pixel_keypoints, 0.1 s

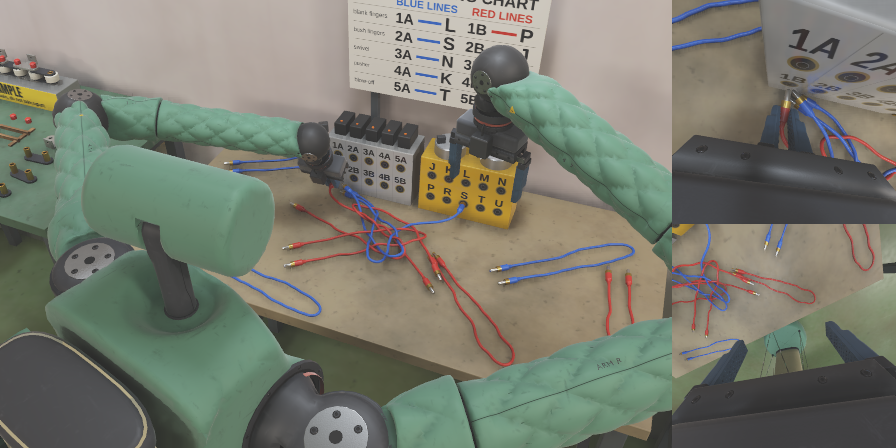R 261 -73 1171, 3 76 64, 78 38 -49, 110. L -10 -107 1706, 23 38 90, 92 23 -33, 12. Base. Camera 1076, -3 -76 -65

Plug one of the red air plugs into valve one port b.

R655348500615417500681456500 L485400502500435503492433501 B500500500
